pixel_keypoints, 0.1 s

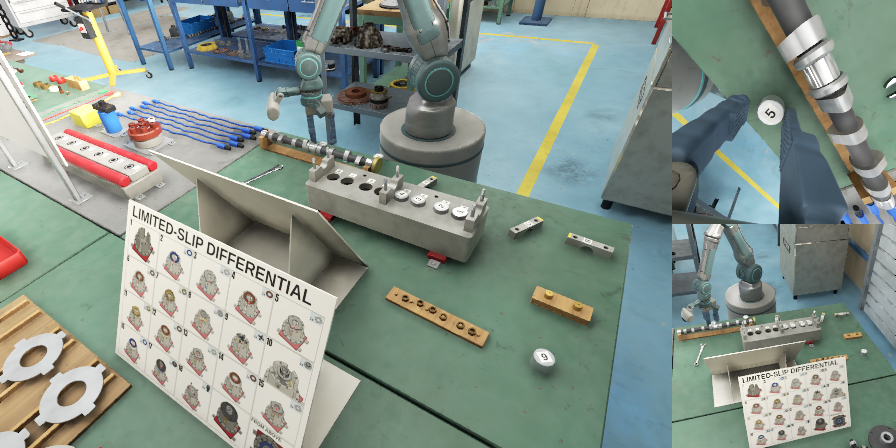R -62 -263 1257, 6 76 64, -99 13 -5, 43. Base. Camera 633, -7 -76 -64

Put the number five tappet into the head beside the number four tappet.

R477327504
